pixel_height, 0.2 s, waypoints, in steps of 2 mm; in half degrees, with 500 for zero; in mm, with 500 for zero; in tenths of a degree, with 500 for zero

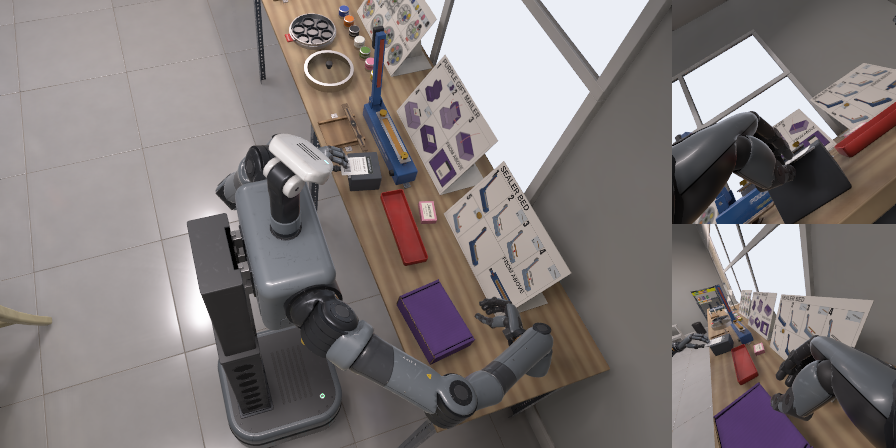R 503 1434 566, -62 67 40, 53 0 85, 20, tips 16 29 124, 25 64 125, 6 65 125, -14 65 121. L 118 1577 1159, 82 57 9, -57 82 -7, 6, tips 17 -35 124, 25 -58 124, 6 -55 125, -13 -55 121. Base. Camera 2458, 5 86 50, 100 -6 0

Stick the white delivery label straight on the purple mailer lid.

R482310512t500500500i500500500m500500500r500500500 L341165440500500500494t500495500i500504500m500501499r500503500
